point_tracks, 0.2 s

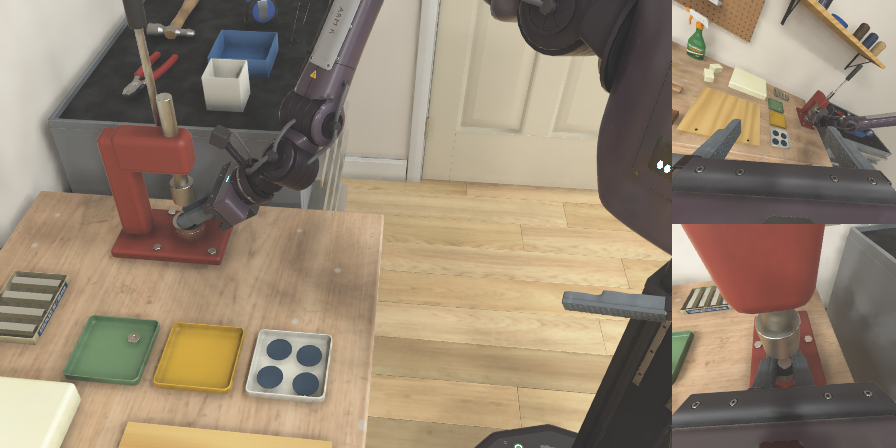R -235 -15 1065, -81 35 47, 14 -67 73, 18. L 180 118 515, -88 -7 48, 26 -91 34, 110. Camera 766, 0 -74 -68
0: (243.8, 185.8, 1.008)
1: (184.2, 221.8, 1.051)
2: (191.5, 206.0, 1.079)
10: (750.2, 407.1, 0.457)
11: (579.1, 296.2, 0.537)
12: (555.6, 462.0, 0.493)

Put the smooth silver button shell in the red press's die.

0: (243.8, 184.3, 1.006)
1: (183.9, 221.2, 1.048)
2: (191.7, 204.2, 1.078)
10: (749.9, 407.0, 0.457)
11: (578.9, 296.0, 0.537)
12: (555.2, 461.8, 0.493)
